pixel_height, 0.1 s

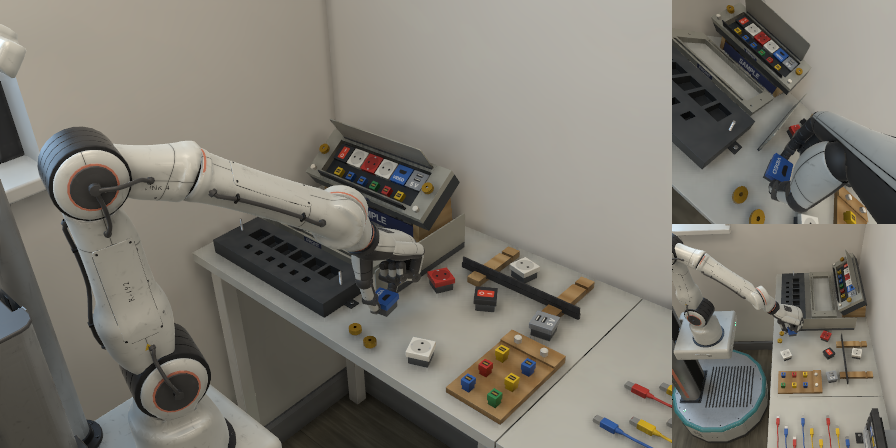R 26 856 1134, 1 100 1, 60 -1 80, 21, tips 21 37 177, 21 97 178, 9 63 91, -14 58 81, -31 58 73. Base. Camera 929, -4 52 85, 100 8 0

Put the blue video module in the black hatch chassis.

R359295083500474501486t502523494i503477494m500501499r500502499l500501499
